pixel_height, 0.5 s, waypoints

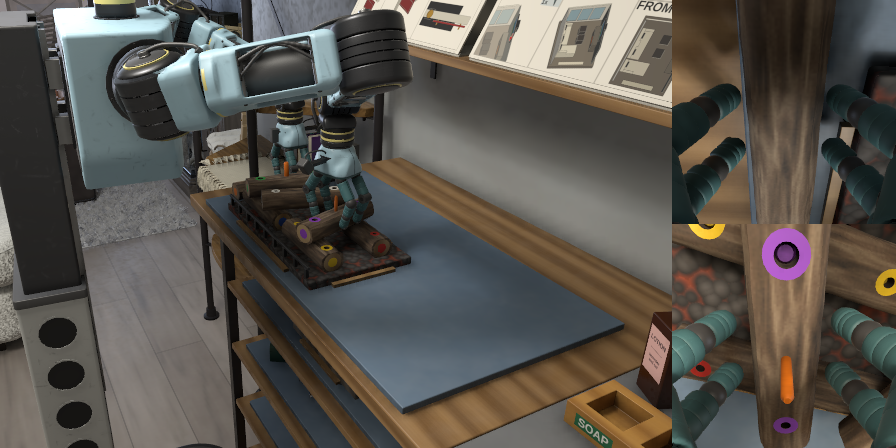R 4 477 1093, -1 100 1, -74 -1 68, 52, tips 18 -34 130, 19 34 131, -19 34 131, -19 -34 131. L -102 532 1433, 0 100 0, 50 0 -87, 47, tips 19 31 131, 19 -32 131, -19 -32 131, -19 32 131. Base. Camera 572, 0 41 91, 100 -1 0

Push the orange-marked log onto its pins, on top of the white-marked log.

R350181176500500500501t500500500i500500500m500500500r500500500 L290165068500498500475t500464485i500551473m500551473r500449473 B500500500
